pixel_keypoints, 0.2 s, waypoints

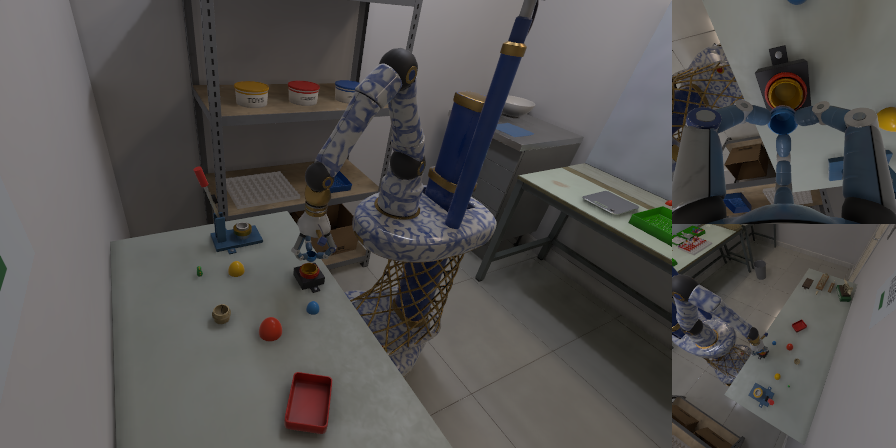R -73 91 1049, -13 83 54, -96 -24 14, 29, tips 0 -24 132, 19 11 133, -19 10 132. Base. Camera 1527, 11 -82 -56

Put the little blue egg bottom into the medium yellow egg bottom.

R474491510477545513466540511t500505497i493495496m506495496 B500500500
